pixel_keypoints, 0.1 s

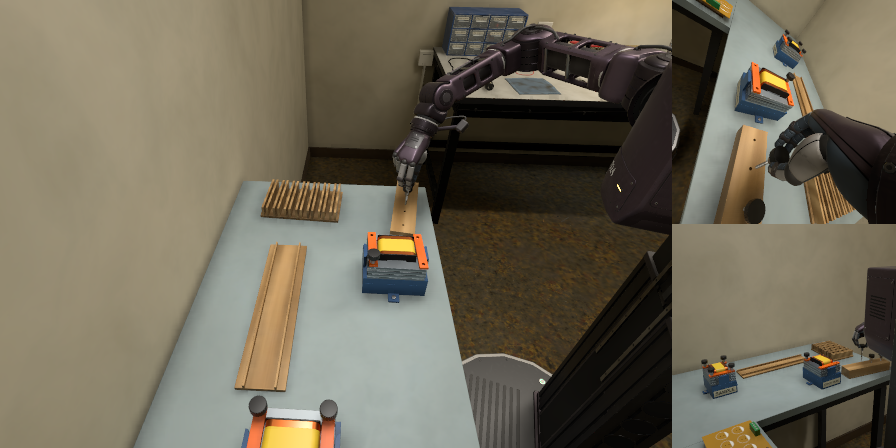R 180 -104 923, -1 75 66, -61 52 -60, 18, tips 13 23 104, 19 54 105, 5 54 105, -8 35 48, -18 35 43. Base. Camera 662, 1 -75 -66

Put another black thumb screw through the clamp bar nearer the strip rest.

R583336460577405459573411467t501512497i499495499m500493497r500500500l500500500 B500500500
